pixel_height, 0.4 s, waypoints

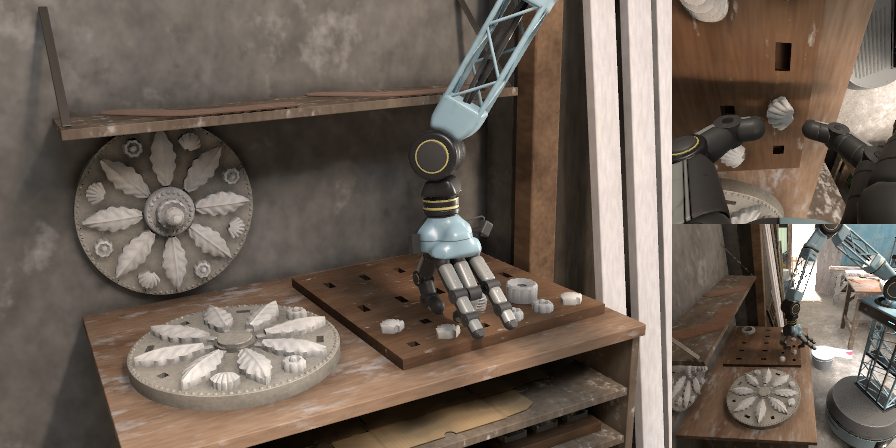R 170 485 1142, 5 99 -9, 44 -11 -89, 39, tips 0 -33 158, 30 124 157, 0 30 161, -30 122 159. Base. Camera 541, -1 27 96, 100 5 0

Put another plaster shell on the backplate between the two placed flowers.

R447327034500501500499t500501500i500500500m500500500r500503497 B500500500
